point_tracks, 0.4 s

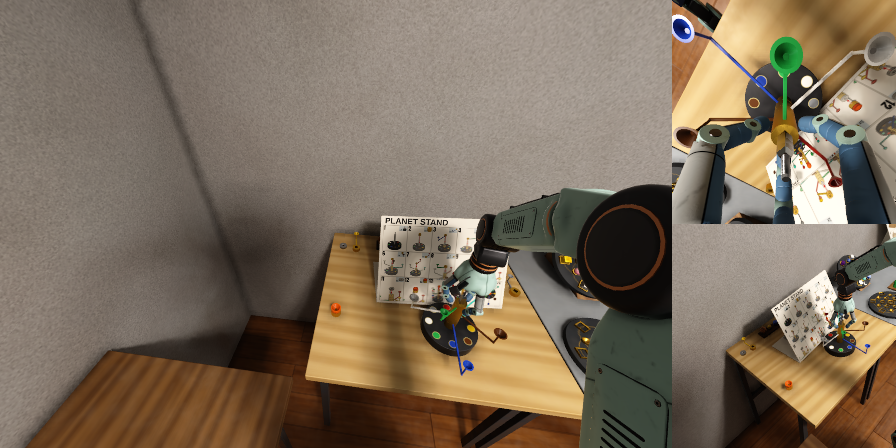R 348 217 675, -1 79 61, -6 -61 79, 38, tips 0 -27 146, 23 14 146, -24 14 146. Base. Camera 733, 0 -79 -61
0: (476.5, 272.6, 0.601)
1: (465.7, 310.8, 0.652)
2: (455.8, 292.5, 0.698)
3: (0.000, -0.027, 0.146)
4: (0.023, 0.014, 0.146)
5: (-0.024, 0.014, 0.146)
base: (0.000, 0.000, 0.000)

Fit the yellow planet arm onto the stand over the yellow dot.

0: (478.4, 269.0, 0.593)
1: (468.1, 309.4, 0.640)
2: (456.5, 288.5, 0.693)
3: (0.000, -0.030, 0.146)
4: (0.027, 0.015, 0.146)
5: (-0.027, 0.015, 0.147)
